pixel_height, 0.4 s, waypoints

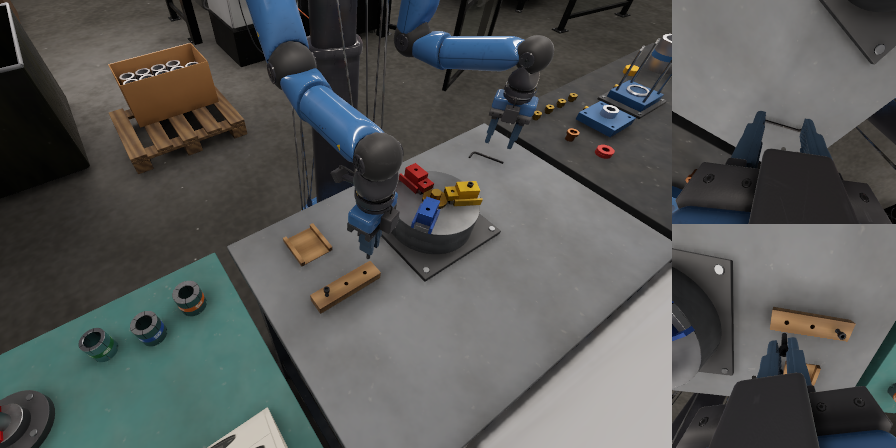R 63 593 448, 0 100 0, -59 0 -81, 12. L 426 597 792, 0 100 0, -89 0 45, 46. Base. Camera 715, -1 76 65, 100 1 0

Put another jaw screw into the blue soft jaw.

R394217160501430501488 L499138119
